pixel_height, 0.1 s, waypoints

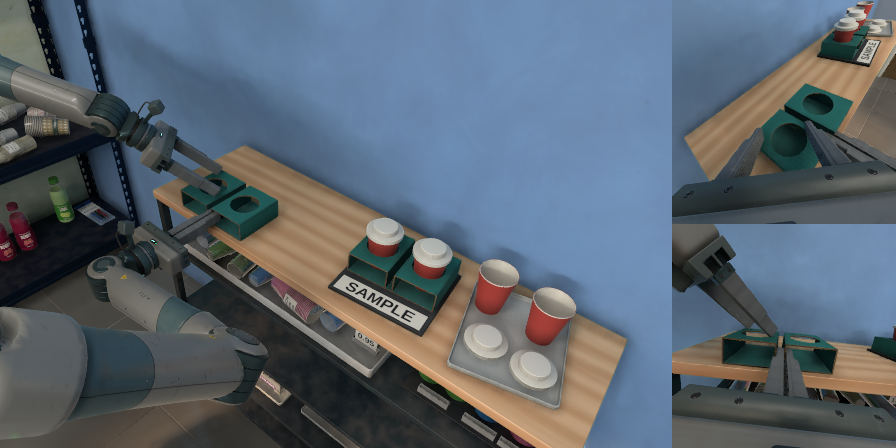R -237 700 879, 62 -2 78, 78 3 -62, 3. L -247 659 968, 77 63 10, 12 0 -99, 77. Base. Camera 724, 4 63 78, 100 -6 0

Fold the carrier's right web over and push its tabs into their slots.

R215214020499500502509 L215179058500499501501 B501500500
